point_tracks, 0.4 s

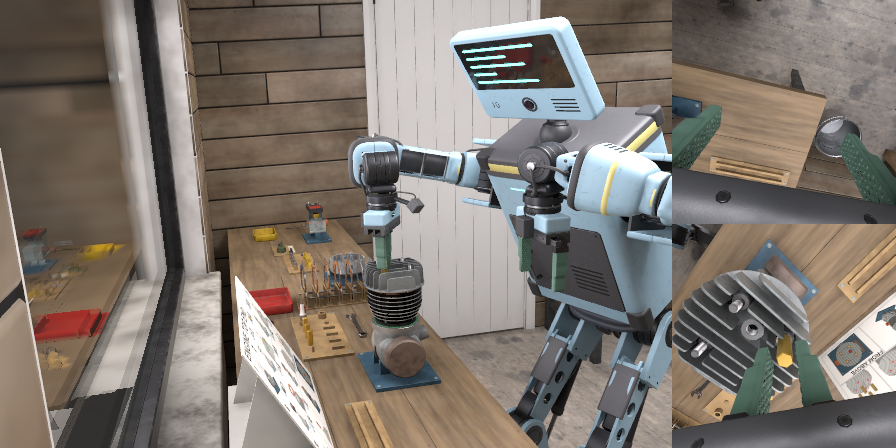R 107 83 1359, 6 97 23, -39 23 -89, 22. L 380 93 1140, 5 97 24, 19 22 -96, 110. Base. Camera 672, -6 -97 -23
0: (381.1, 207.3, 1.332)
1: (386.2, 257.7, 1.377)
2: (380.1, 263.2, 1.340)
10: (541.5, 210.3, 1.111)
11: (558.6, 284.6, 1.077)
12: (522.9, 263.3, 1.202)
base: (0.000, 0.000, 0.000)

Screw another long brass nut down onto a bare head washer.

0: (376.7, 200.0, 1.329)
1: (381.7, 250.7, 1.375)
2: (376.1, 256.0, 1.337)
10: (541.5, 210.3, 1.111)
11: (558.7, 284.6, 1.077)
12: (522.9, 263.3, 1.202)
